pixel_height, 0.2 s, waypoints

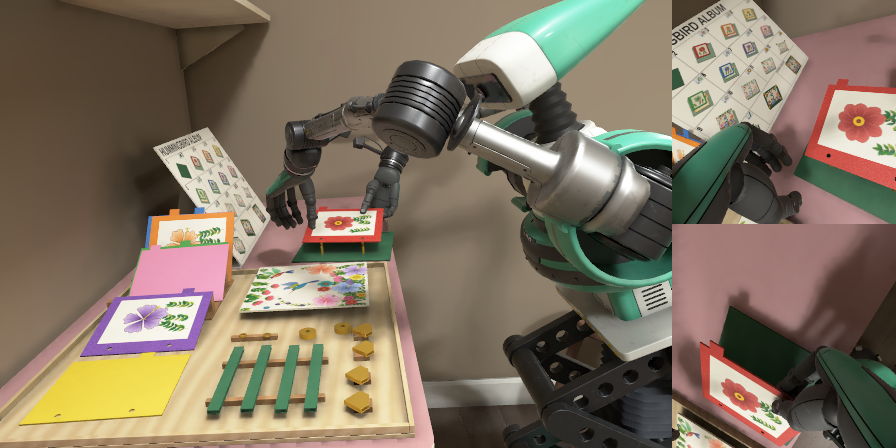R 44 319 1282, -42 27 -87, -9 94 33, 0, tips 16 42 124, 22 53 126, 5 52 125, -13 50 121, -28 48 109. L -85 287 1115, 16 98 15, 67 1 -75, 31, tips 15 -24 124, 21 -70 126, 4 -70 125, -12 -70 121, -28 -72 109. Base. Camera 385, -2 26 97, 100 7 0

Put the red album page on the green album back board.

R364212065500501500500t503540476i496471485m500493497r500498499l500499500 L303220098500500500499t500500500i500500500m500500500l500500500 B500500500
